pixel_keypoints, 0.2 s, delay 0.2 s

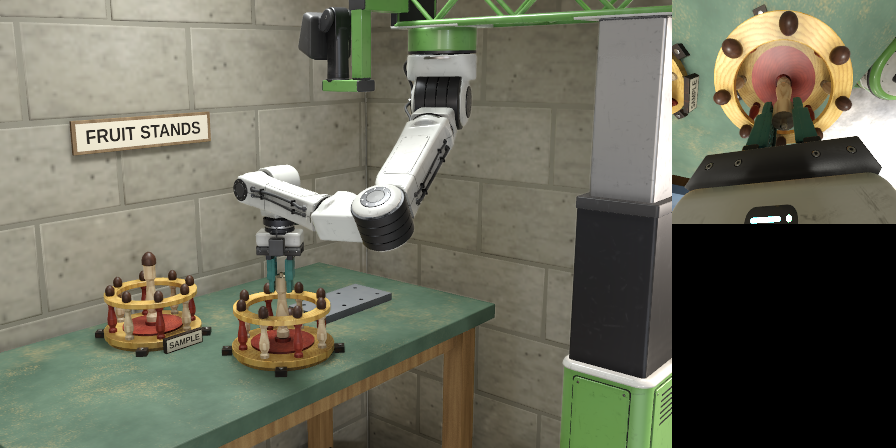R -118 134 1626, 1 98 21, 99 1 -12, 26. Base. Camera 625, -1 -98 -21

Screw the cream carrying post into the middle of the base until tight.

R443510500441590500449591500 B500500500
